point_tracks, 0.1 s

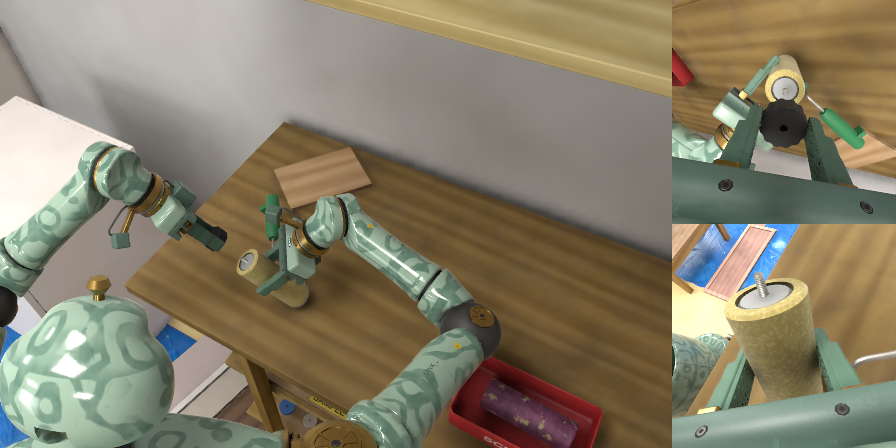R -136 100 1112, -68 53 51, -9 -75 66, 52. L -216 22 1014, 59 49 64, -46 -44 77, 41. Base. Camera 1778, -6 -65 -76
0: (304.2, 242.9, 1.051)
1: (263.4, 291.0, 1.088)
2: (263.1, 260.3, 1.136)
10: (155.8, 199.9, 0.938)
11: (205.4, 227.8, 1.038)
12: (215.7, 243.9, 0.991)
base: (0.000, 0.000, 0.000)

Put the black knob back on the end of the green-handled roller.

0: (304.8, 243.8, 1.053)
1: (263.4, 289.2, 1.093)
2: (263.0, 262.6, 1.134)
10: (160.6, 203.2, 0.944)
11: (210.1, 232.0, 1.040)
12: (218.9, 245.4, 1.001)
